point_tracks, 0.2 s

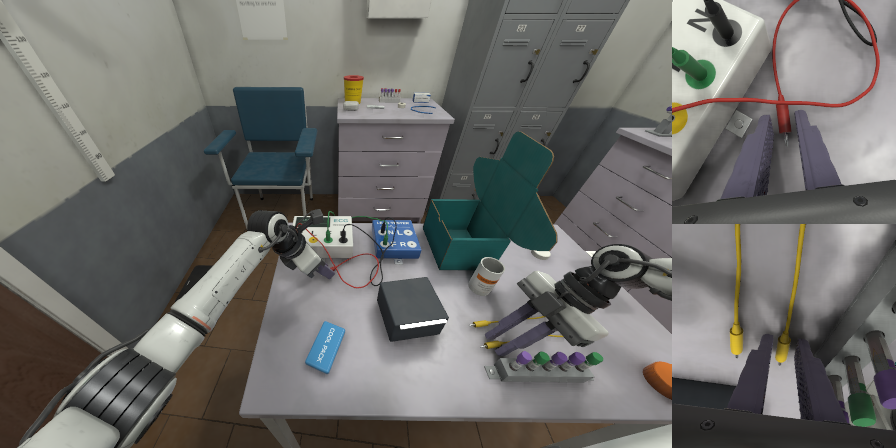R 351 257 530, -46 73 51, 17 63 -75, 24. L -27 128 680, 41 48 78, 58 52 -62, 24. Base. Camera 555, 0 -76 -65
0: (546.9, 311.4, 0.469)
1: (490.5, 331.8, 0.546)
2: (504.0, 351.9, 0.514)
10: (303.3, 252.7, 0.587)
11: (329.7, 274.3, 0.667)
12: (320.9, 264.2, 0.694)
base: (0.000, 0.000, 0.000)

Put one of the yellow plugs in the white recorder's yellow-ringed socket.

0: (546.4, 312.0, 0.470)
1: (490.2, 332.2, 0.548)
2: (503.6, 352.3, 0.515)
10: (303.5, 252.8, 0.588)
11: (329.8, 274.3, 0.668)
12: (321.1, 264.2, 0.695)
